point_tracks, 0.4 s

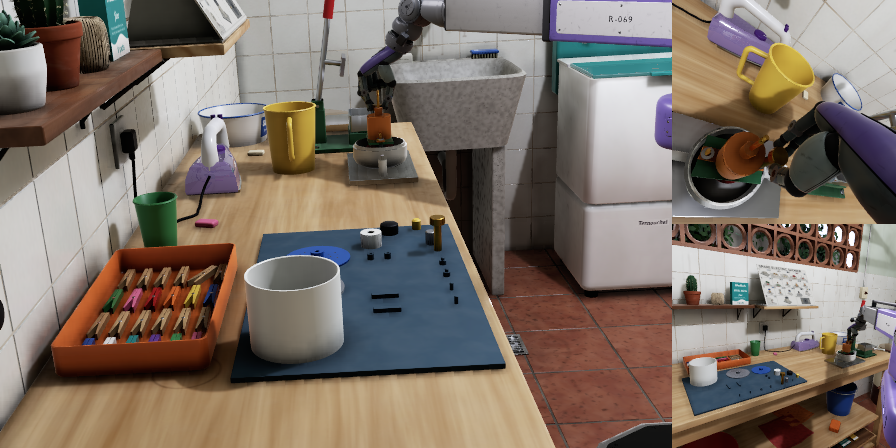R 96 -276 1955, 13 95 28, -93 1 37, 17, tips 15 31 122, 24 64 123, 6 62 123, -9 31 76, -18 32 68. Base. Camera 513, -6 -95 -32
0: (370.7, 50.7, 1.921)
1: (384.3, 102.7, 1.949)
2: (369.1, 103.7, 1.962)
3: (0.015, 0.031, 0.122)
4: (0.024, 0.064, 0.123)
5: (0.006, 0.062, 0.123)
6: (-0.009, 0.031, 0.076)
7: (-0.018, 0.032, 0.068)
base: (0.000, 0.000, 0.000)

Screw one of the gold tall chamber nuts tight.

0: (372.6, 50.1, 1.923)
1: (380.9, 103.4, 1.940)
2: (372.5, 102.3, 1.970)
4: (0.024, 0.065, 0.123)
5: (0.007, 0.063, 0.123)
7: (-0.017, 0.031, 0.067)
